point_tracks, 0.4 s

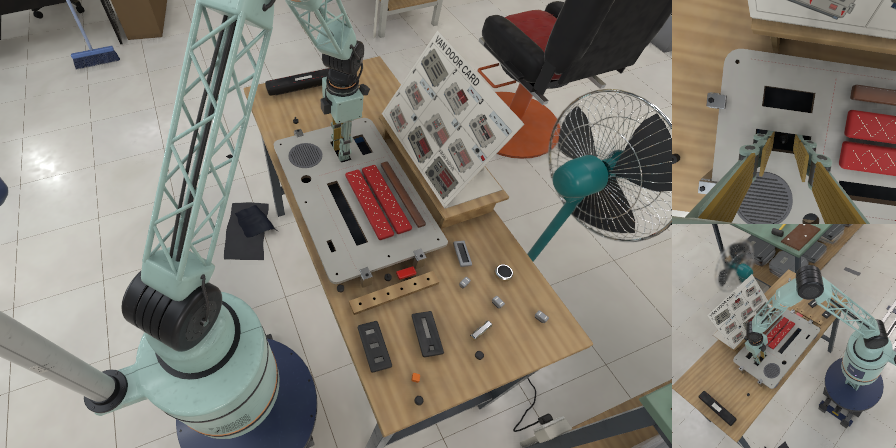R 16 -243 1356, -1 57 82, 36 77 -53, 39. Base. Camera 1036, 0 -57 -82
0: (340.7, 119.0, 1.258)
1: (336.7, 141.7, 1.372)
2: (343.4, 154.0, 1.341)
base: (0.000, 0.000, 0.000)

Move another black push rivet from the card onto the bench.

0: (340.6, 121.5, 1.266)
1: (336.6, 143.8, 1.380)
2: (343.3, 156.1, 1.348)
